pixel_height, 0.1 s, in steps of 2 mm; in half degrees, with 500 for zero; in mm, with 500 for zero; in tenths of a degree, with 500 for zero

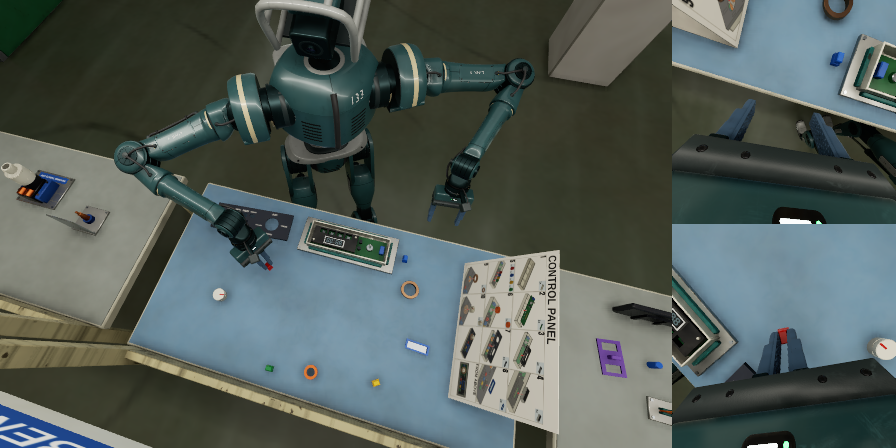R -242 951 274, 27 93 -26, -69 0 -72, 11. L 329 943 417, -6 94 -35, -98 1 19, 77. Base. Camera 1873, -2 92 39, 100 2 0

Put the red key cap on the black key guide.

R283255461500487500496 L442218465
